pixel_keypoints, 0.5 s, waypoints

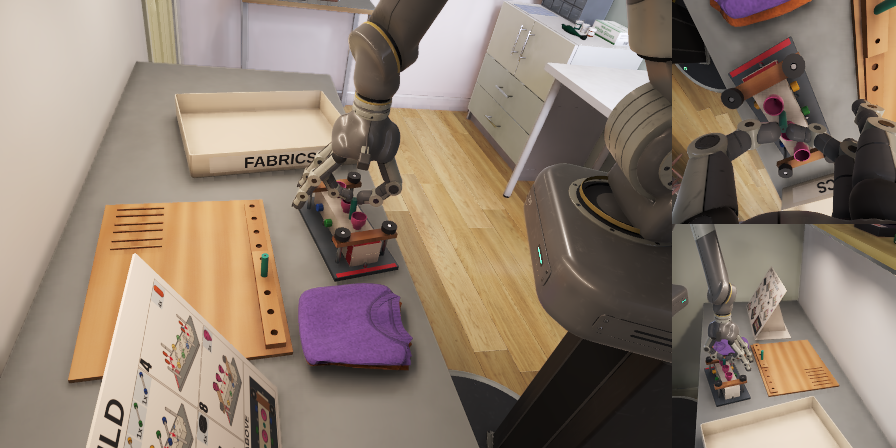R 33 -43 841, -13 77 63, -98 -19 3, 5, tips 0 -16 156, 30 97 176, 0 13 158, -30 100 174. Camera 588, 14 -77 -62

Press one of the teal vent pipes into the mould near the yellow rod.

R528381502522467502512464502t500511496i500498500m500482492r500494502
